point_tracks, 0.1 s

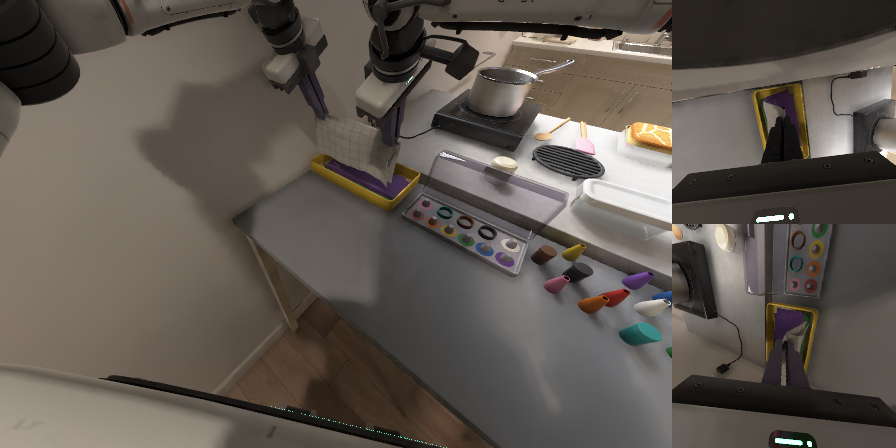R 115 -183 468, 20 23 95, -63 78 -5, 7. L -36 -277 554, 28 30 91, 58 -81 8, 2. Base. Head 10 48. Camera 426, 0 -67 -74
0: (392.7, 90.0, 0.354)
1: (393.9, 130.6, 0.469)
2: (385.9, 140.5, 0.468)
10: (299.6, 65.1, 0.444)
11: (323.0, 107.3, 0.555)
12: (317.7, 114.2, 0.553)
base: (0.000, 0.000, 0.000)
head: (0.175, 0.838)

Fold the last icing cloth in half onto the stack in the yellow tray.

0: (396.0, 92.8, 0.369)
1: (399.7, 126.7, 0.483)
2: (392.7, 136.0, 0.484)
10: (305.0, 67.8, 0.459)
11: (329.8, 103.6, 0.568)
12: (325.1, 111.1, 0.569)
